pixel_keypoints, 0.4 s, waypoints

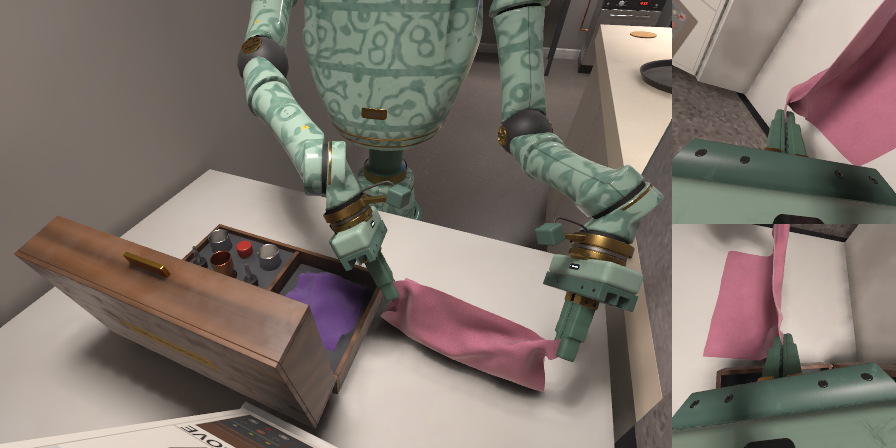R 83 101 578, 47 86 19, -27 35 -90, 2. L 300 164 500, -34 94 0, -4 -1 100, 2. Base. Camera 584, -5 -77 -64

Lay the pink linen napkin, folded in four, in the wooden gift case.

R534495658565578646564585657 L740555651709663645716667659 B500500500
